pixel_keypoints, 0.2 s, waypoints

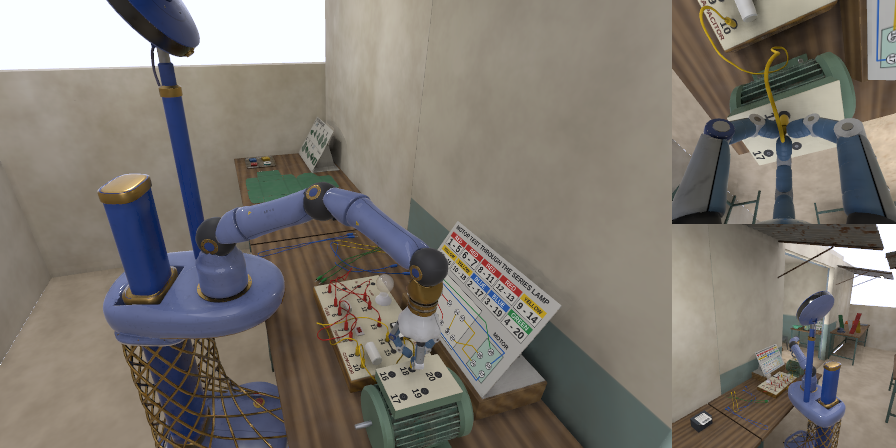R 174 302 855, -1 87 48, 84 28 -47, 8, tips 0 -12 133, 11 6 133, -10 6 133. Base. Camera 909, 1 -88 -48

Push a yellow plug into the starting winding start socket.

R582641499572697497580704501t500503499i497499500m506497500 B499500500
